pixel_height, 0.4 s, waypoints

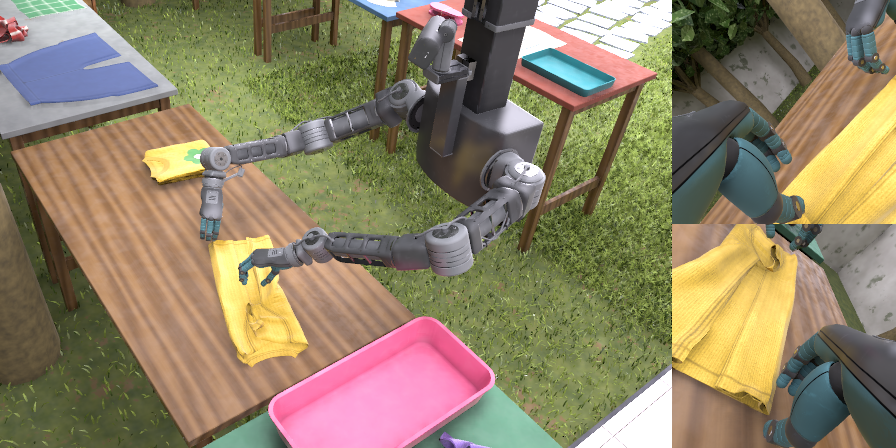R -295 1284 1500, -15 99 -1, 9 0 -100, 36, tips 15 21 124, 21 72 125, 4 72 125, -12 73 122. L -143 1243 1264, -37 93 -4, 93 36 -7, 36, tips 15 -21 124, 21 -72 125, 4 -72 125, -12 -73 121. Base. Camera 1335, 4 63 77, 100 -6 0

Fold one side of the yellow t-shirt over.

R215234053499506500500t500500500i500500500m500500500r500500500 L259249092490549481501t500500500r500500500
